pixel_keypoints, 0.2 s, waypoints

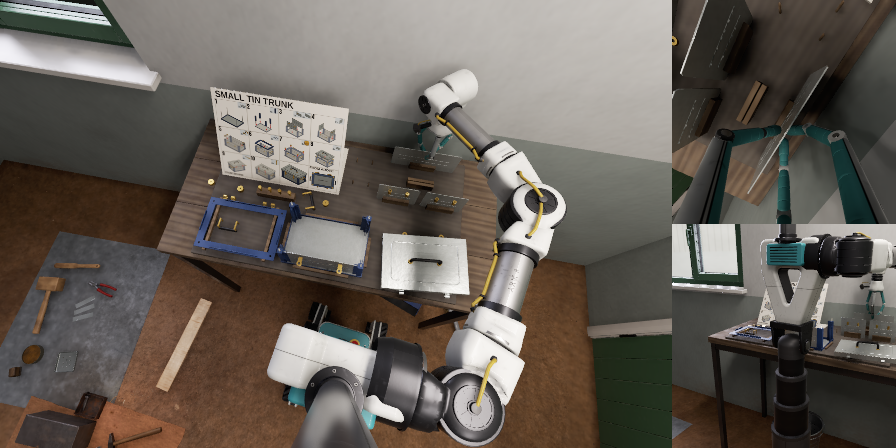R 305 -235 1103, 0 36 93, 19 -92 35, 10, tips 0 -12 200, 8 5 200, -12 7 199. Base. Camera 1049, 0 -36 -93

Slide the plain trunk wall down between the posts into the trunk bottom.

R600361500589398502590390498t500505500i495497500m504498500 B500500500
